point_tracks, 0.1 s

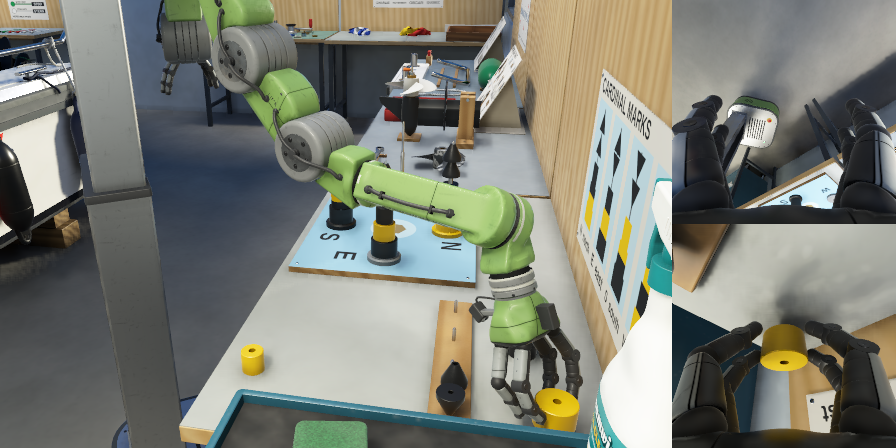R 278 236 819, 27 96 5, 80 -25 54, 44, tips 19 -30 147, 18 30 146, -18 33 147, -18 -34 147. L -429 -405 1798, 1 92 40, 81 -24 53, 126, tips 18 74 147, 18 -74 147, -18 -74 147, -18 74 147. Base. Camera 598, -1 -92 -40
0: (520.2, 313.8, 0.813)
1: (527.6, 409.2, 0.802)
2: (557.2, 389.8, 0.837)
3: (0.019, -0.030, 0.147)
4: (0.018, 0.030, 0.146)
5: (-0.018, 0.033, 0.147)
6: (-0.018, -0.034, 0.147)
10: (184.5, 43.2, 1.750)
11: (211.9, 82.3, 1.837)
12: (165.3, 88.5, 1.759)
13: (0.018, 0.074, 0.147)
14: (0.018, -0.074, 0.147)
15: (-0.018, -0.074, 0.147)
16: (-0.018, 0.074, 0.147)
base: (0.000, 0.000, 0.000)

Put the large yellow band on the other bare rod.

0: (513.8, 295.6, 0.824)
1: (522.2, 389.5, 0.813)
2: (550.7, 370.3, 0.849)
3: (0.019, -0.030, 0.146)
5: (-0.018, 0.029, 0.147)
6: (-0.018, -0.028, 0.146)
10: (184.5, 43.2, 1.750)
11: (211.9, 82.4, 1.837)
12: (165.3, 88.6, 1.759)
